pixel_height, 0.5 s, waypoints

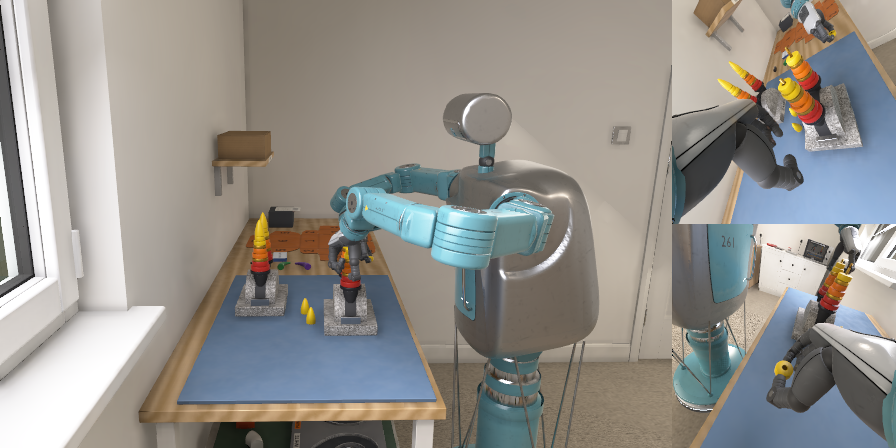R 109 484 1549, 42 90 -4, -11 1 -99, 11, tips 17 28 106, 17 64 108, 6 44 68. L 23 402 1156, 1 100 0, 54 0 -84, 21, tips 17 -22 106, 17 -72 108, 6 -44 74. Base. Camera 573, 0 23 97, 100 -1 0

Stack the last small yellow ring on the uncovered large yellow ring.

R362244167499531500497t500502499i501497498m500500499 L343278170499500500499t500500500i500500500m500500500
